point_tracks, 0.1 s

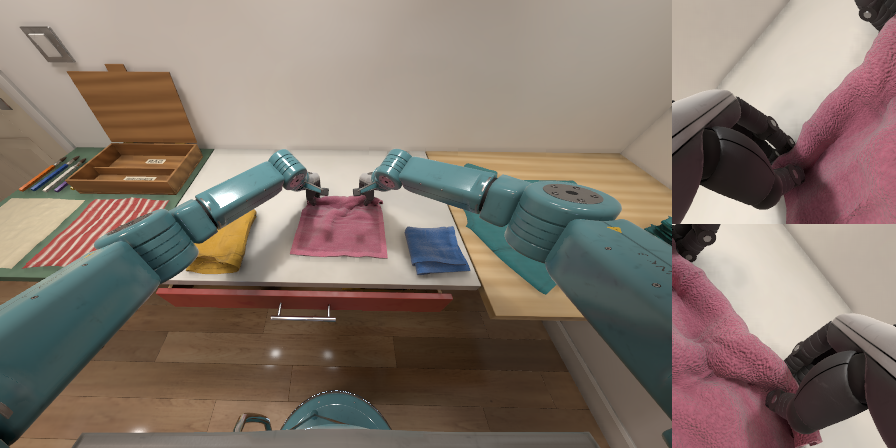R 95 -69 710, 0 65 76, -20 -75 64, 0, tips 16 44 121, 21 58 125, 4 56 124. L -72 -71 711, 1 64 77, -19 75 -63, 0, tips 18 -43 122, 24 -58 125, 5 -54 123. Base. Head 0 50. Camera 625, 0 -64 -77
0: (369.4, 169.7, 0.618)
1: (365.9, 203.3, 0.703)
2: (364.1, 199.0, 0.716)
3: (0.016, 0.044, 0.121)
4: (0.021, 0.058, 0.125)
5: (0.004, 0.056, 0.124)
10: (308.4, 169.3, 0.619)
11: (311.4, 202.8, 0.705)
12: (313.0, 198.4, 0.718)
13: (0.018, -0.043, 0.122)
14: (0.024, -0.058, 0.125)
15: (0.005, -0.054, 0.123)
base: (0.000, 0.000, 0.000)
head: (-0.001, 0.873)

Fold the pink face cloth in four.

0: (369.5, 171.7, 0.623)
1: (366.3, 205.1, 0.707)
2: (364.5, 200.8, 0.720)
3: (0.020, 0.071, 0.106)
4: (0.020, 0.033, 0.113)
5: (0.004, 0.045, 0.119)
10: (308.6, 171.6, 0.625)
11: (311.3, 204.9, 0.709)
12: (312.9, 200.5, 0.722)
13: (0.020, -0.071, 0.105)
14: (0.019, -0.033, 0.114)
15: (0.005, -0.046, 0.119)
